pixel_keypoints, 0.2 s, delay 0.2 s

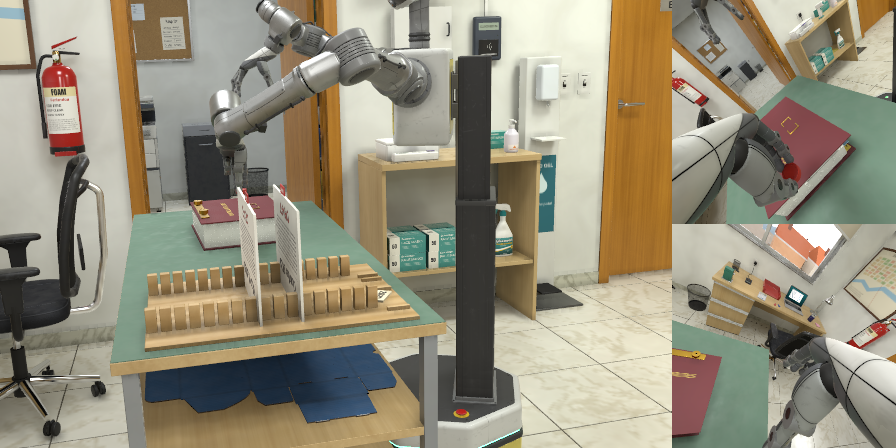R -251 -400 2219, 4 97 23, -98 -1 20, 104, tips 9 -10 133, 25 112 135, 7 113 135, -11 113 131. L -249 -98 1864, 3 97 23, 9 22 -97, 19, tips 15 -28 135, 25 -65 135, 7 -62 135, -12 -47 60. Base. Camera 1333, -3 -97 -23

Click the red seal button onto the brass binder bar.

R416247500438305500400307500 L379377539379443543384442534t499482495i499508497m500508496r500500500 B500500500
